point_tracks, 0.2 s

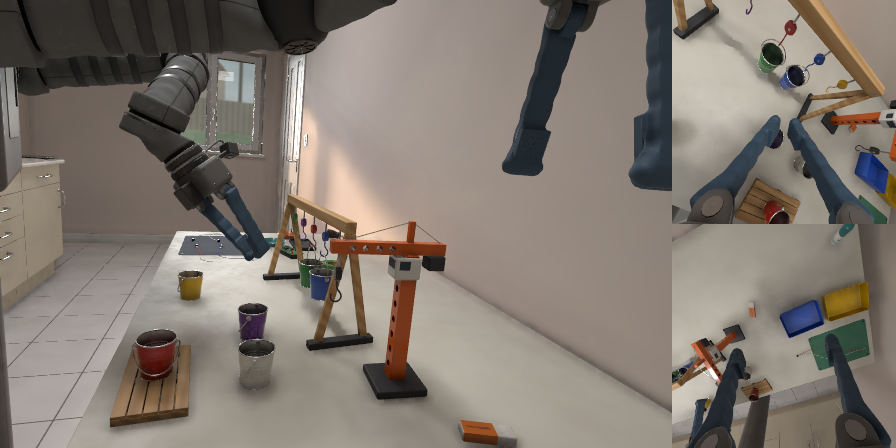R 171 -42 273, -8 98 18, 7 18 -98, 124. L -137 42 655, 54 79 29, 68 -21 -71, 13. Camera 1114, 8 -98 -18
0: (611.0, -21.7, 0.252)
1: (520.6, 160.9, 0.344)
2: (669.7, 167.7, 0.203)
10: (209.1, 190.5, 0.620)
11: (259.5, 246.3, 0.643)
12: (249.2, 249.4, 0.666)

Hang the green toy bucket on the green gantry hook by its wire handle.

0: (611.1, -21.7, 0.252)
1: (520.6, 160.9, 0.344)
2: (669.8, 167.8, 0.202)
10: (226.3, 190.6, 0.636)
11: (276.1, 241.4, 0.675)
12: (263.3, 245.4, 0.694)
